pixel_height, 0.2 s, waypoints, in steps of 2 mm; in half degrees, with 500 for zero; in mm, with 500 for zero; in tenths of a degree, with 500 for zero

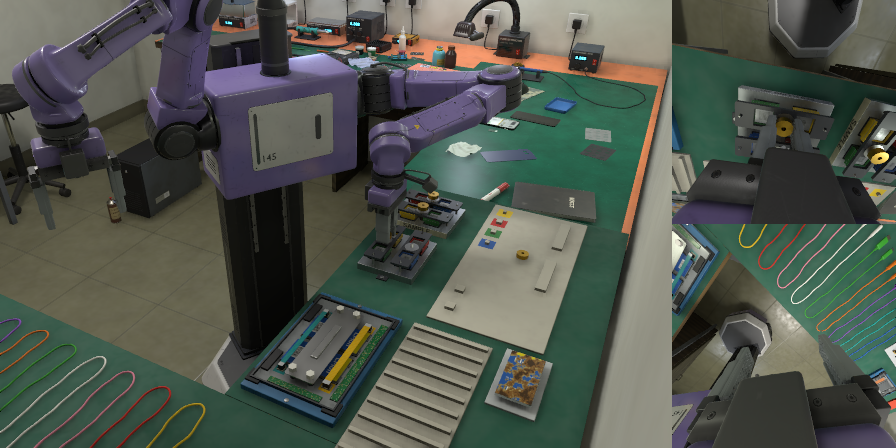R -394 473 803, 0 100 0, -88 0 -47, 94. L 102 705 1092, 0 100 0, 47 0 88, 23. Base. Camera 1563, 0 53 85, 100 1 0

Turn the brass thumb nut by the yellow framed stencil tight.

R084210545 L384232429500574500490 B500500500
